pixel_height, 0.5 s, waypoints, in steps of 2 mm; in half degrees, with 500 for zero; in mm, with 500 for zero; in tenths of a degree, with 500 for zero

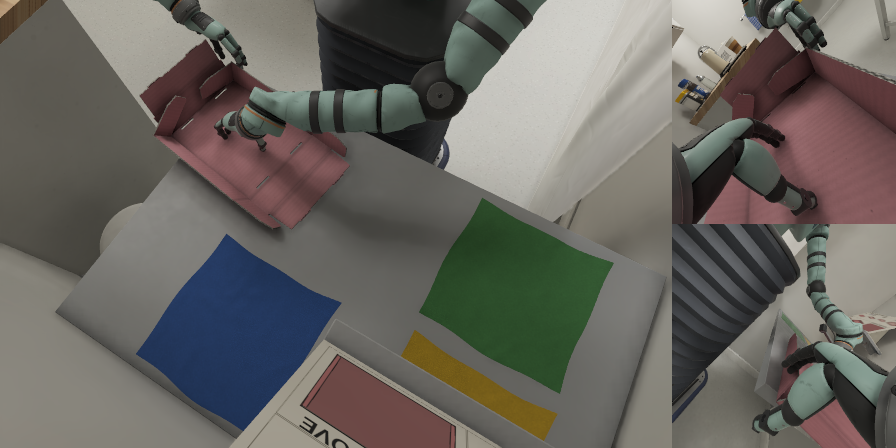R -262 764 707, 27 94 -22, 72 -35 -60, 70, tips 13 -2 104, 17 81 105, 4 80 106. L -220 784 501, -2 100 0, 89 2 -45, 76, tips 14 3 103, 18 -86 105, 3 -85 105. Base. Camera 1598, -3 93 36, 100 3 0

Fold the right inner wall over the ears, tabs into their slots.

R236051418500500500501t500500500i500500500m499500499 L245142403499500498499t500500501m500501501 B500500500
